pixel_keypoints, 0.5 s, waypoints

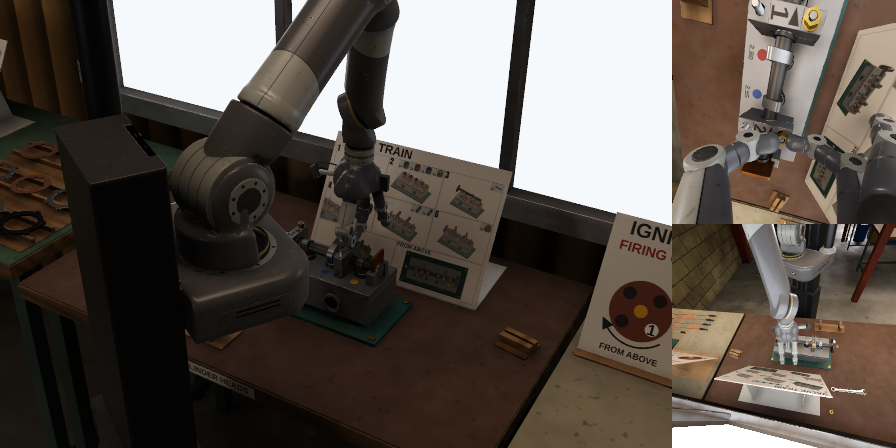R 38 32 1763, -4 91 42, 37 -38 85, 6, tips 0 -17 158, 30 114 166, 0 12 160, -30 112 168. Base. Camera 1078, 0 -86 -51

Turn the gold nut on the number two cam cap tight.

R525446494513522505522523494t500505497i500486508m500492496r500497502 B500500500
